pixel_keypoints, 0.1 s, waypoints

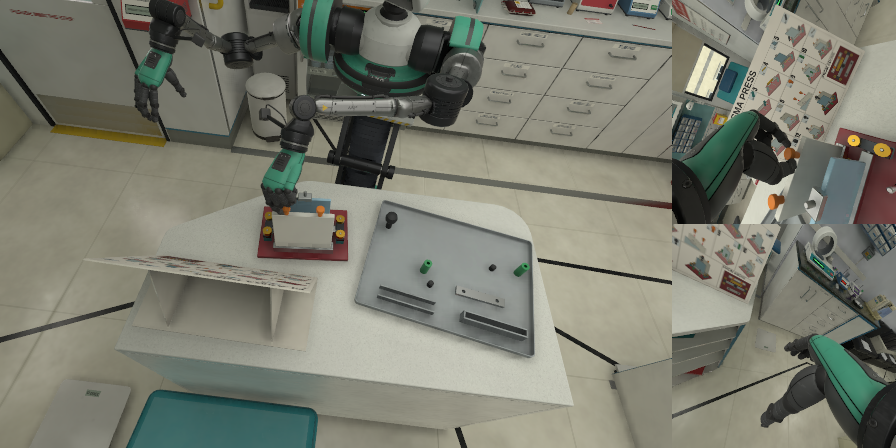R -455 -323 950, -8 54 84, -45 73 -51, 96, tips 15 -12 123, 21 106 124, 4 106 125, -13 107 122, -28 104 102. L -118 -42 809, 12 70 71, 57 -63 52, 10, tips 16 -28 124, 20 -62 126, 7 -45 63, -10 -43 56, -22 -42 51. Base. Camera 868, 8 -55 -83

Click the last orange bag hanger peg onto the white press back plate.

R317261500347304500317340500t500500500 L437404489454462493443475488t500503500i497495499m500502506r500502504l500502503 B500500500
